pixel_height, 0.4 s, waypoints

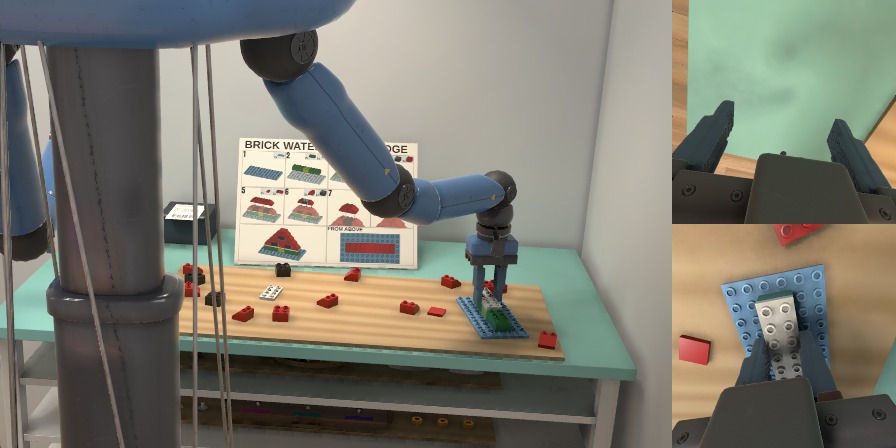R 337 718 1771, 1 100 1, 99 -1 14, 31. L -502 654 1794, 0 100 0, 100 0 4, 94. Base. Camera 767, 1 31 95, 100 -4 0

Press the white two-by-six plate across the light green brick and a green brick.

R487296043499500501469 L078245112500500500500 B500499500
